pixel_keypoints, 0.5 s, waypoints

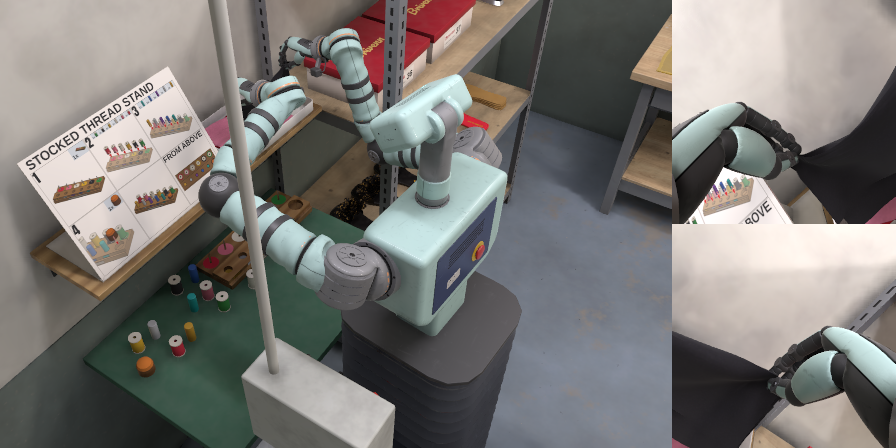R -130 -413 1770, -45 42 78, -66 -75 2, 0, tips 14 35 103, 19 46 105, 4 47 104. L -242 -291 1659, -40 39 83, 70 72 1, 0, tips 13 -38 103, 21 -45 105, 3 -43 103. Base. Camera 1544, -2 -71 -71

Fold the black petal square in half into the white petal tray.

R464229516449277515443269515t501517492i497485493m500495497 L412292518401337517396328517t502484492i496514494m501503498 B500500500
